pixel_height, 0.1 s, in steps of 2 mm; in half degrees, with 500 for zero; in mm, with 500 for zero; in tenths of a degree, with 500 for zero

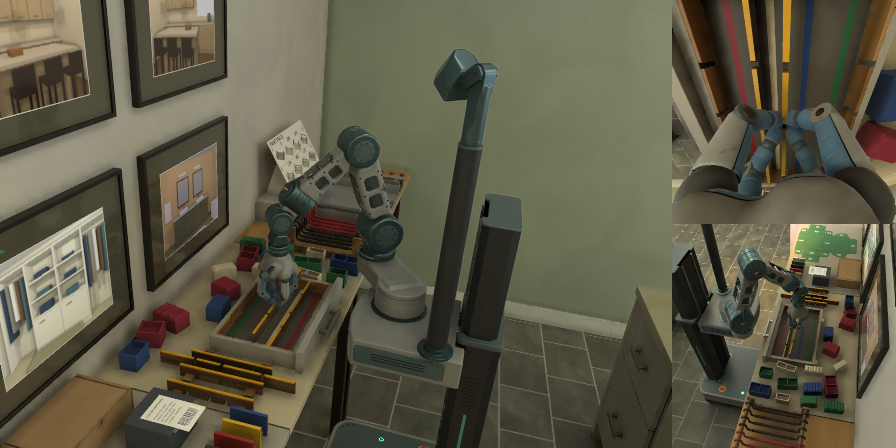R -109 885 1400, 1 100 3, -49 -2 87, 7, tips 0 -12 156, 14 0 156, 0 14 156, -12 0 156. Base. Camera 1749, 3 41 91, 100 -7 0

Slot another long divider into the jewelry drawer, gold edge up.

R275300430498500500493t500522486i465500473m501465473r534500473 B500500500
